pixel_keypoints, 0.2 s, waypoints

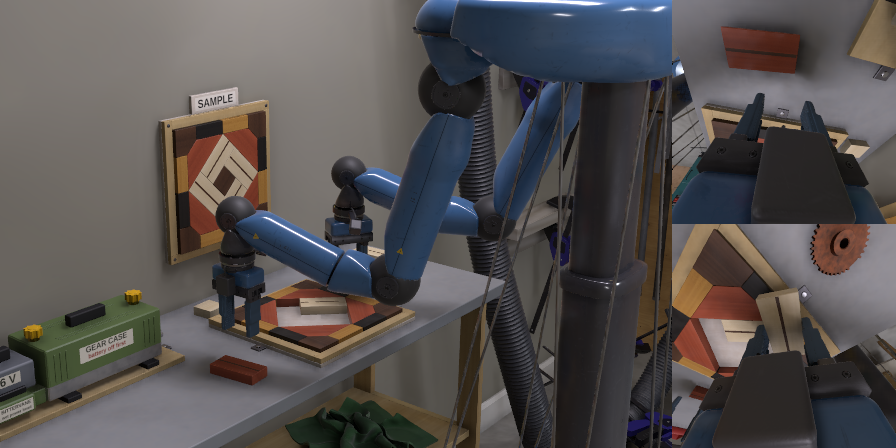R 28 105 2233, 0 95 31, 95 -10 31, 49. L -186 197 1974, 1 95 31, -80 -18 58, 54. Base. Camera 852, 0 -95 -30

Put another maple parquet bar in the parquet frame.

R507504478494584479520581476 L402563500 B500500500
